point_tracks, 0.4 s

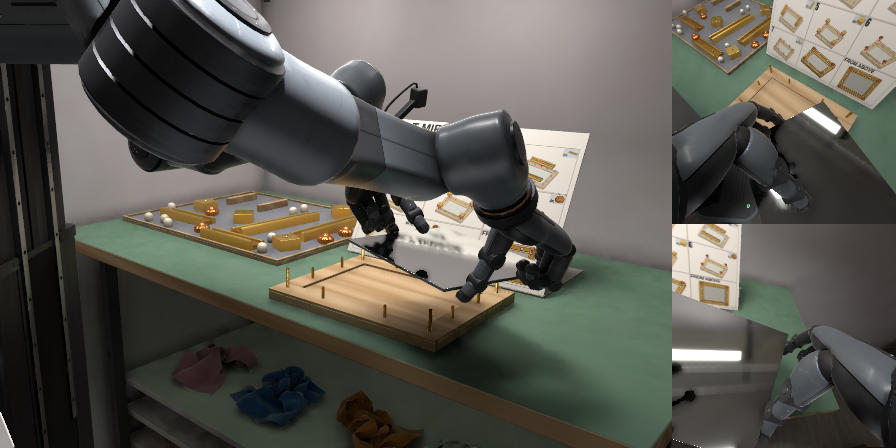R 211 78 789, -13 85 52, 94 -7 35, 71, tips 16 -18 118, 28 96 126, 6 43 75, -13 40 67. L 98 12 950, 49 87 -1, 31 -19 -93, 71, tips 17 13 122, 29 -106 123, 6 -43 75, -13 -40 67. Base. Camera 393, 1 -97 -25
0: (539.7, 201.2, 0.727)
1: (478.2, 291.8, 0.773)
2: (542.1, 283.9, 0.805)
3: (0.016, -0.018, 0.118)
4: (0.028, 0.096, 0.126)
5: (0.006, 0.043, 0.075)
6: (-0.013, 0.040, 0.067)
10: (361.6, 159.3, 0.952)
11: (416.0, 225.7, 0.908)
12: (390.5, 236.7, 0.993)
13: (0.017, 0.013, 0.122)
14: (0.029, -0.106, 0.123)
15: (0.006, -0.043, 0.075)
16: (-0.013, -0.040, 0.067)
base: (0.000, 0.000, 0.000)

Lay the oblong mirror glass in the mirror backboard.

0: (535.5, 199.1, 0.731)
1: (474.9, 289.0, 0.778)
2: (537.7, 281.0, 0.810)
3: (0.022, -0.018, 0.119)
4: (0.028, 0.094, 0.127)
10: (362.7, 159.4, 0.949)
11: (414.9, 226.7, 0.910)
12: (394.2, 236.3, 0.981)
14: (0.027, -0.090, 0.127)
16: (-0.013, -0.040, 0.068)
base: (0.000, 0.000, 0.050)
